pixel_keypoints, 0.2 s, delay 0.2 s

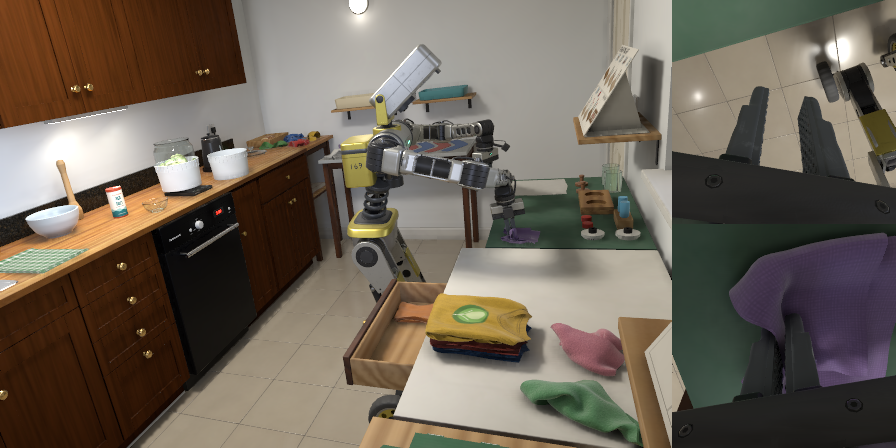R 635 36 1828, 27 93 27, 94 -19 -28, 5. L 608 -179 2042, 14 94 31, -76 30 -57, 24. Base. Camera 1501, -14 -94 -31

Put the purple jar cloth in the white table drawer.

R668468500672514499676513501 L647389500645435500652431500 B500500500
